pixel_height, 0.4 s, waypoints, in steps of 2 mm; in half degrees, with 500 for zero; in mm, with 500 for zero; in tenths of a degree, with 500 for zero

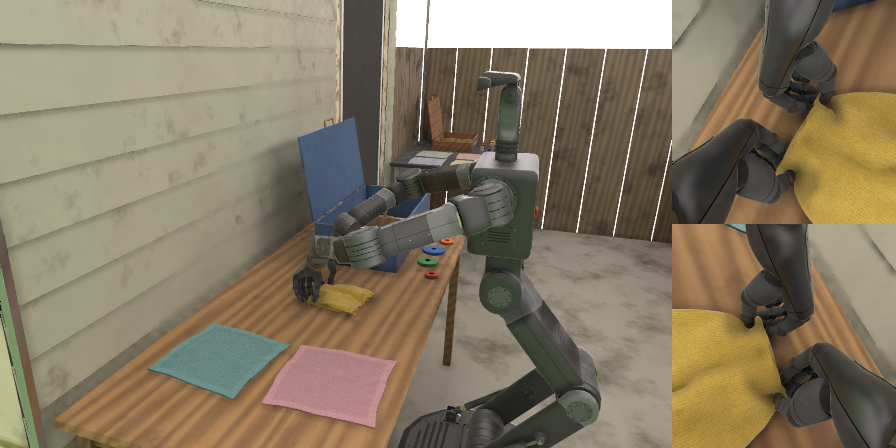R -28 774 1663, 13 99 3, -96 14 -25, 2, tips 16 40 122, 21 58 125, 4 57 124, -13 53 122, -27 55 109. L -72 775 1564, 7 99 -12, 57 -14 -81, 6, tips 16 -39 123, 21 -60 125, 4 -59 125, -13 -55 121, -28 -57 110. Base. Camera 1572, 0 31 95, 100 -1 0

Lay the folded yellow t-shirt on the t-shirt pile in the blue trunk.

R326284400500500500498t501509497i499492497m500498499r500500500l500500500 L312297399500500500494t500491497i500508498m500504499r500500500l500501500 B500500500
